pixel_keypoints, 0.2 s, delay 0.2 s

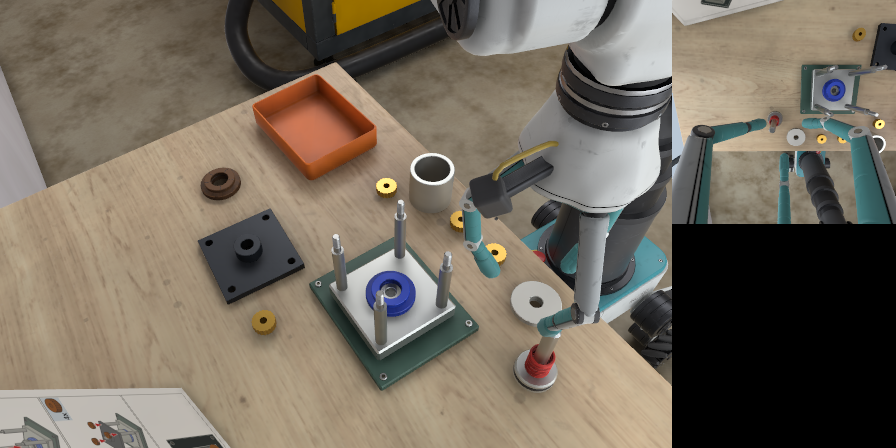R 171 51 491, 7 61 79, -2 -79 61, 63, tips 0 -37 199, 33 19 200, -33 19 200. Camera 594, -8 -61 -79

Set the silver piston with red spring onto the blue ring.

R764512532737696529713579522t500500500i501500500m500500500
